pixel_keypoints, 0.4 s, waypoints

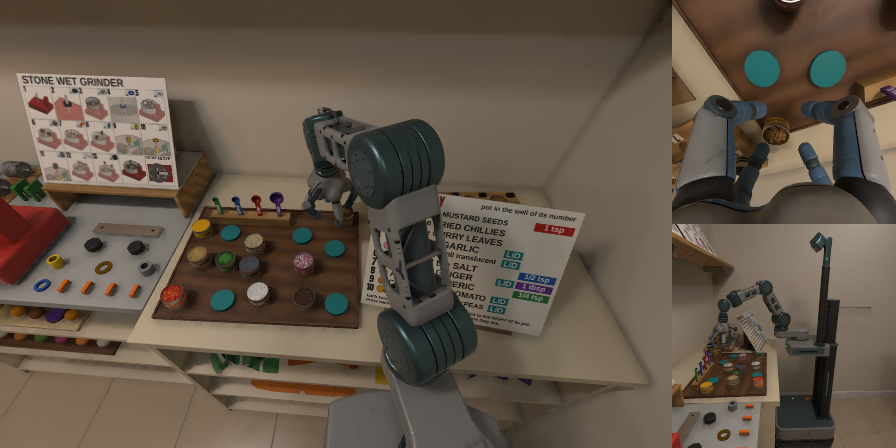R -9 -40 849, 7 56 83, -33 -77 55, 68, tips 0 -43 157, 43 0 157, 0 43 157, -43 0 157. Base. Head 5 48. Camera 1566, 0 -67 -74

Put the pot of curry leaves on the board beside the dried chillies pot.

R431465437452522452438482451t500500500i501500500m500501500r499500500 B500500500 E499500
